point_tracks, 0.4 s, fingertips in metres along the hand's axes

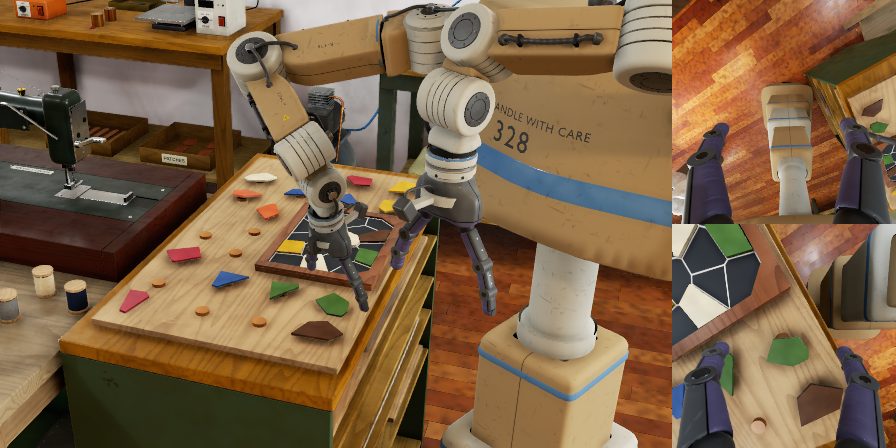R 2 106 1534, 11 74 66, 64 45 -62, 126, tips 0 -73 146, 0 72 147. L 132 71 1076, -1 89 45, -69 -33 64, 126, tips 0 75 146, 0 -74 147. Base. Camera 853, 1 -89 -45
0: (328.0, 233.2, 1.455)
1: (310.4, 262.8, 1.579)
2: (363.0, 303.5, 1.489)
3 thumb: (0.000, -0.073, 0.146)
4 index: (0.000, 0.072, 0.147)
10: (447.3, 193.2, 1.022)
11: (397.4, 259.0, 1.123)
12: (487.6, 303.0, 1.029)
13 thumb: (0.000, 0.075, 0.146)
14 index: (0.000, -0.074, 0.147)
base: (0.000, 0.000, 0.000)

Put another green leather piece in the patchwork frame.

0: (328.9, 233.6, 1.455)
1: (313.0, 270.6, 1.566)
2: (359.8, 298.6, 1.499)
3 thumb: (0.000, -0.057, 0.146)
4 index: (0.000, 0.053, 0.147)
10: (447.4, 193.2, 1.022)
11: (397.2, 259.1, 1.123)
12: (487.4, 303.1, 1.029)
